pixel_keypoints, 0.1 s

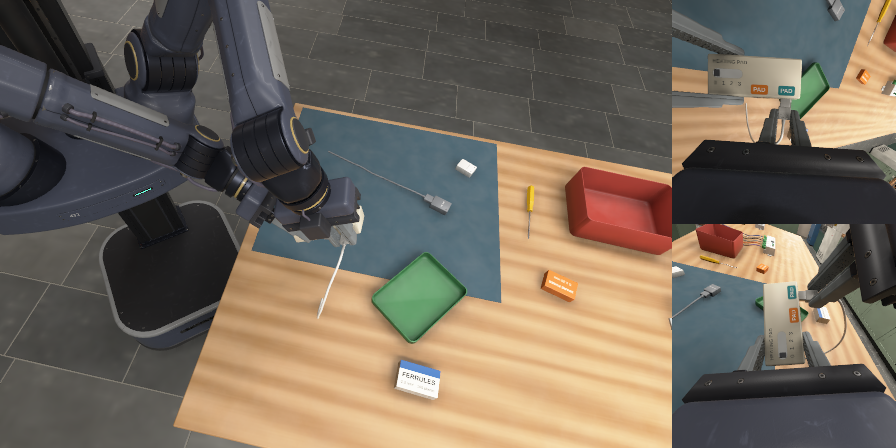R -44 0 681, 82 53 22, -18 60 -78, 52. L 11 21 614, 38 49 78, 92 -13 -37, 17. Camera 708, 6 -52 -85

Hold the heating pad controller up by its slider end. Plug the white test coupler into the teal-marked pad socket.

R416443500478483492469514503 L476447508513513508501515497
